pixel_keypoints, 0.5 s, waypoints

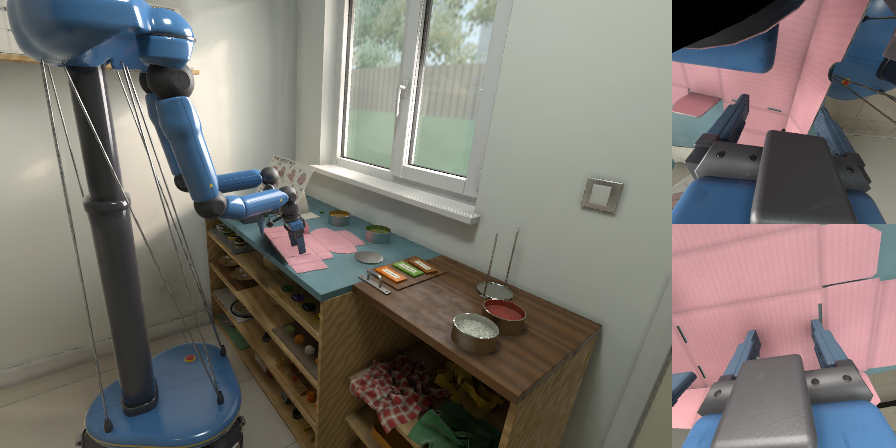R -153 92 1457, 15 89 43, 47 32 -83, 74. L -260 18 1507, 2 93 37, -89 19 -42, 94. Base. Camera 1416, 5 -94 -33

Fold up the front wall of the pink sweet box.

R456497502457530498465542505 L448468520437512520462503520 B500500500
